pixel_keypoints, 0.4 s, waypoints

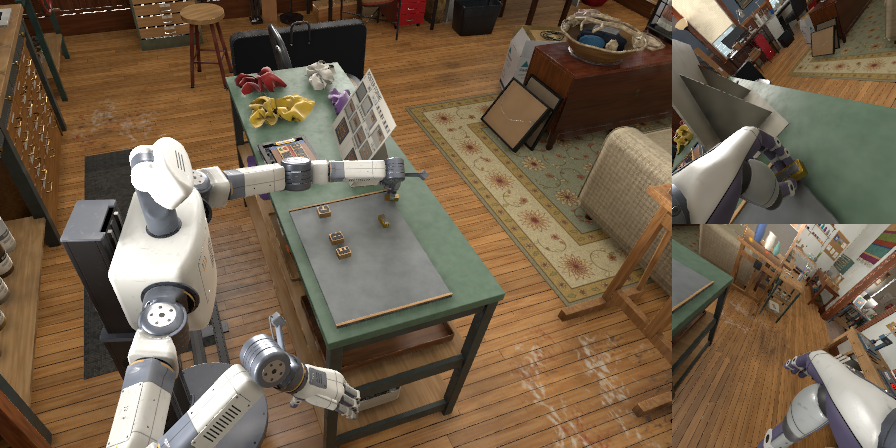R -26 362 1030, -3 71 70, 100 -3 7, 96, tips 15 -12 123, 21 106 124, 4 106 125, -13 107 122, -28 104 102. L 206 -108 1858, -3 71 70, -7 70 -71, 15, tips 15 -31 124, 24 -61 125, 6 -61 125, -9 -41 60, -21 -40 54. Base. Camera 1249, 3 -71 -70

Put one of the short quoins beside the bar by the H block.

R487718500 L556406484553449487552443482t501484495i498509497m500507497r499500497l500500498
